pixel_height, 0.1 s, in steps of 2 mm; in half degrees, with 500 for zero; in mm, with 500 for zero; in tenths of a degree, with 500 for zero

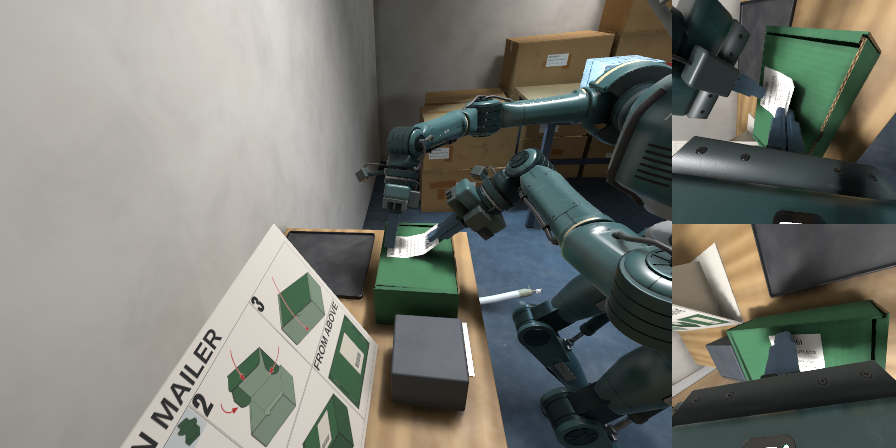R 70 425 610, -23 89 -39, 19 44 88, 0. L 159 410 590, -72 68 15, 67 73 -14, 0. Base. Camera 1334, -6 52 85, 99 11 0

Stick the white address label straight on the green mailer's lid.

R390243451500500499500 L434236462500500500512 B500500500
